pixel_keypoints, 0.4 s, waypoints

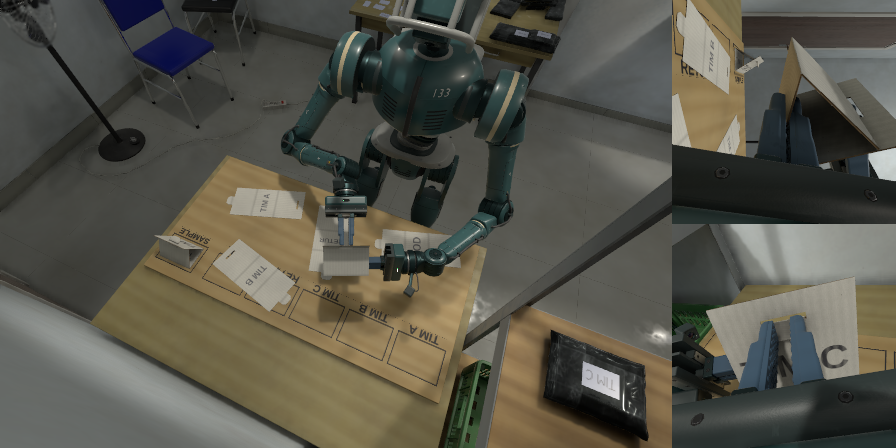R 27 46 905, 0 96 -28, -100 0 1, 12. L 59 108 945, -100 1 0, -1 -70 -71, 1. Base. Camera 1050, 0 -52 -85

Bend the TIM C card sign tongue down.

R509461495521525495496526495 L564555500521553503520557497 B500500500
